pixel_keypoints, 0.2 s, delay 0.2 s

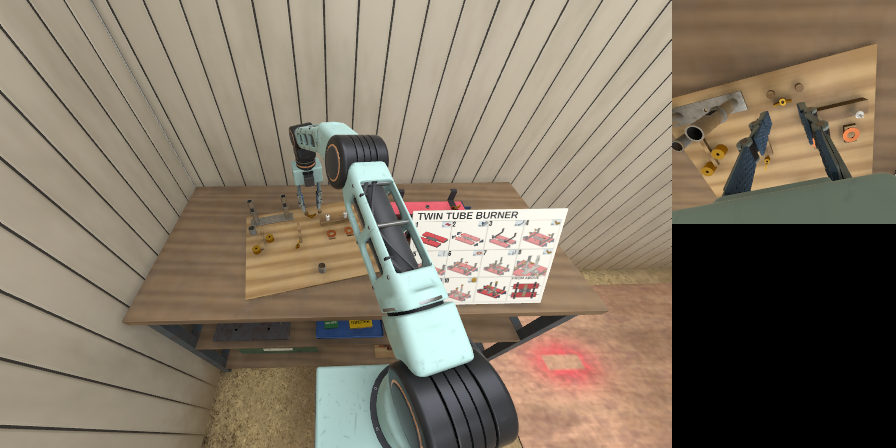R -96 -74 926, 1 67 75, 97 -19 16, 46. Base. Head -2 48. Camera 728, 0 -66 -75

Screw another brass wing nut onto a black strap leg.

R472445535467483531482478531 B500500500
